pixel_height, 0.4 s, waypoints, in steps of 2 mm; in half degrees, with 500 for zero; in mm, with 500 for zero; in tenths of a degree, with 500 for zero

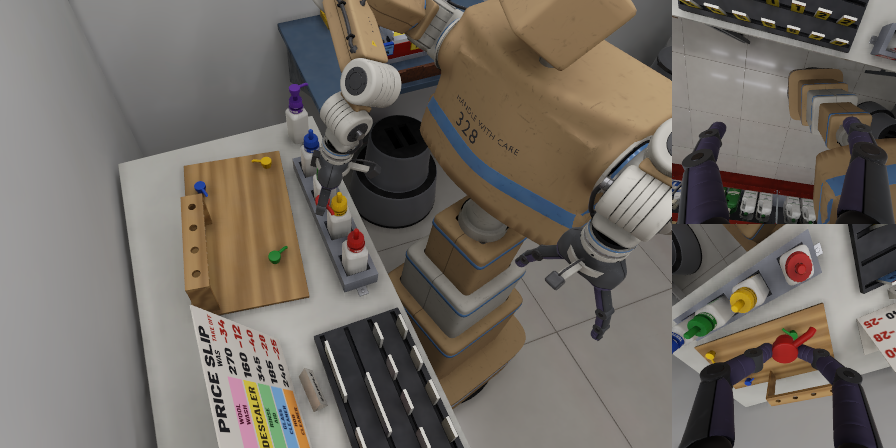R -26 782 596, -18 98 4, -18 1 -98, 21, tips 0 -18 144, 0 20 145. L 343 671 327, 0 100 0, -57 0 82, 126, tips 0 75 146, 0 -74 147. Base. Camera 1876, 0 83 56, 100 0 0

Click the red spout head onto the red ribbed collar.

R356215540500530503485t500536478i500450464 L558294603500500500500 B500500500
